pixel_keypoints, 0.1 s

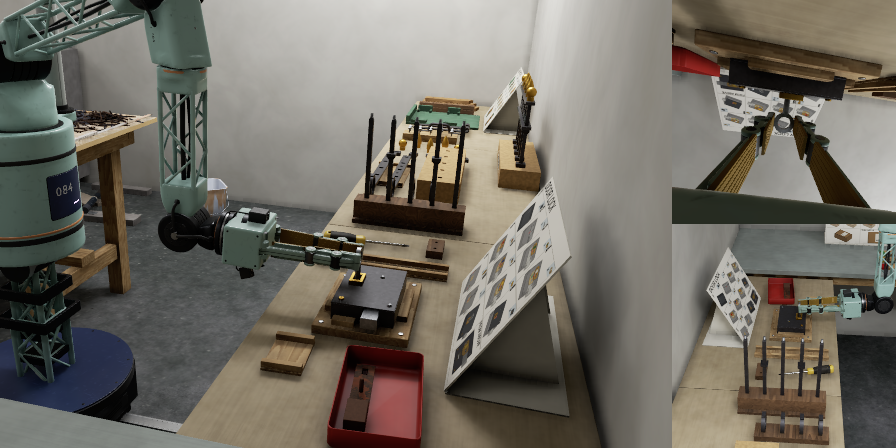R 26 61 1221, 98 17 -11, 16 -34 93, 37. Base. Camera 1362, 4 -93 -35

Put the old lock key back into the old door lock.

R453531501511551515513544487 B500500500
